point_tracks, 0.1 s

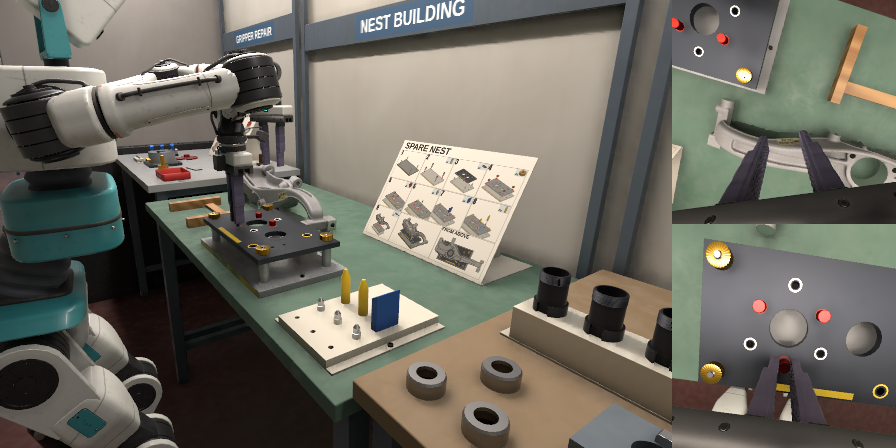R -246 -17 1059, 0 95 30, 55 25 -80, 16. L -191 -191 1296, 0 95 30, -85 -16 50, 44. Base. Camera 384, 0 -95 -30
0: (233.1, 168.6, 1.024)
1: (233.8, 214.7, 1.073)
2: (239.1, 218.0, 1.045)
10: (270.5, 120.3, 1.260)
11: (264.2, 159.7, 1.312)
12: (280.6, 161.5, 1.280)
base: (0.000, 0.000, 0.000)

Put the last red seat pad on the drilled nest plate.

0: (233.2, 172.1, 1.026)
1: (235.1, 218.6, 1.070)
2: (238.0, 220.5, 1.054)
10: (270.5, 120.3, 1.260)
11: (264.3, 159.7, 1.312)
12: (280.6, 161.5, 1.280)
